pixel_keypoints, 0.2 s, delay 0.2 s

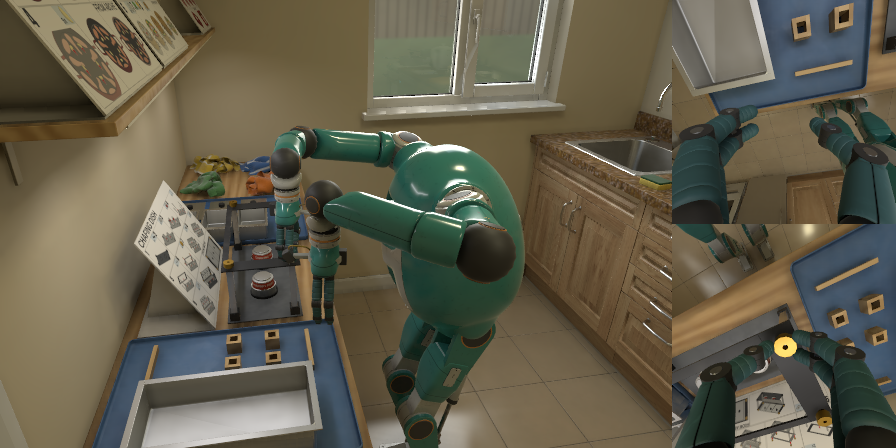R -112 73 1205, 2 90 43, -22 42 -88, 19, tips 0 -19 146, 12 17 147, -12 18 147. L -20 168 980, 1 91 42, 10 -42 90, 57, tips 0 38 145, 12 -37 147, -12 -37 147. Base. Camera 775, -1 -90 -43

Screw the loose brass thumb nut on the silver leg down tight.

R453476499459540489451543510t500518492i500486494m500485495 L488544500491604503487639497t500500500i500499500m500500500 B500500500
